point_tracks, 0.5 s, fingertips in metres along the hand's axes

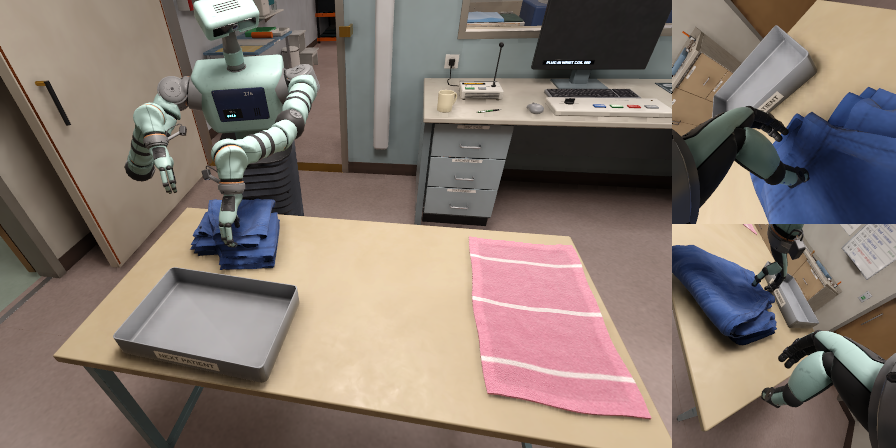R -483 -115 1073, 6 82 57, 31 53 -79, 42, tips 13 12 104, 17 67 105, 3 66 105. L -270 26 959, 6 67 74, 5 -75 66, 53, tips 13 -6 104, 18 -72 105, 4 -71 105. Base. Camera 653, -5 -80 -60
0: (158.2, 146.2, 1.004)
1: (172.5, 179.6, 1.098)
2: (171.6, 188.9, 1.049)
3 thumb: (0.013, 0.012, 0.104)
4 index: (0.017, 0.067, 0.105)
5 middle: (0.003, 0.066, 0.105)
10: (220.0, 200.6, 0.870)
11: (236.4, 222.7, 0.983)
12: (229.9, 243.6, 0.935)
13 thumb: (0.013, -0.006, 0.104)
14 index: (0.018, -0.072, 0.105)
15 middle: (0.004, -0.071, 0.105)
base: (0.000, 0.000, 0.000)

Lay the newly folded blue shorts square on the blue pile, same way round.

0: (158.2, 146.2, 1.004)
1: (172.5, 179.6, 1.098)
2: (171.6, 189.0, 1.048)
10: (219.7, 201.4, 0.867)
11: (235.9, 225.0, 0.978)
12: (229.2, 245.3, 0.929)
13 thumb: (0.013, -0.007, 0.104)
15 middle: (0.004, -0.072, 0.104)
